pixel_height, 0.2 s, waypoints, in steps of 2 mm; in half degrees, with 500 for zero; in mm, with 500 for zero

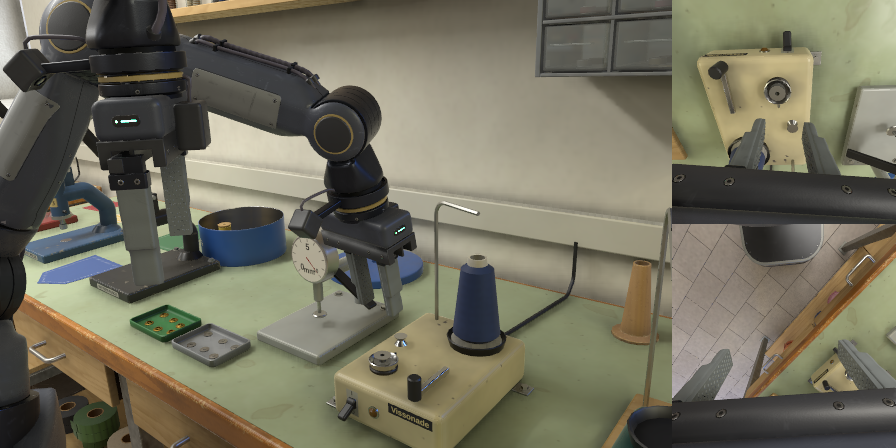R -150 146 456, 0 100 0, -6 0 100, 110. L 37 296 653, 14 98 13, -66 0 75, 38. Camera 1307, -2 29 96, 100 5 0

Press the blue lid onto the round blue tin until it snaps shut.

R165241580500500500500 L372261521502500497500
